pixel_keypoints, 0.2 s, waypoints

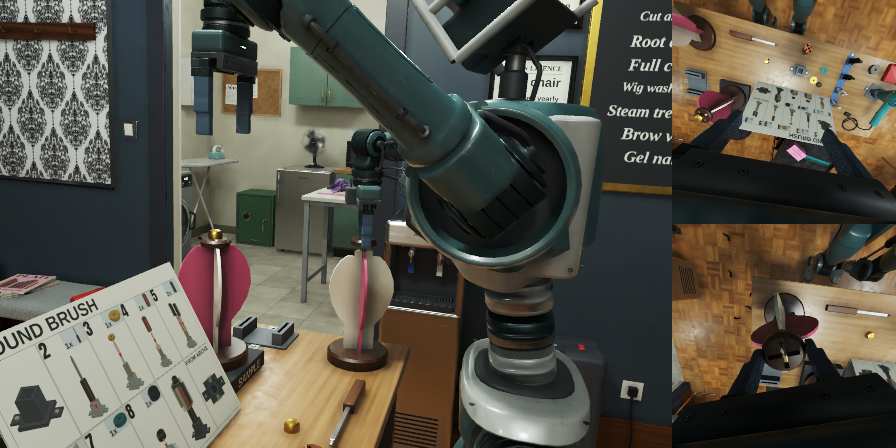R 62 32 1203, -4 98 19, 8 20 -98, 56. L -156 -138 769, -5 98 19, -26 17 -95, 110. Base. Camera 1333, 5 -98 -18

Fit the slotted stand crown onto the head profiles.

R530448502525523498528533506 L390220501368352499409353499 B500500500
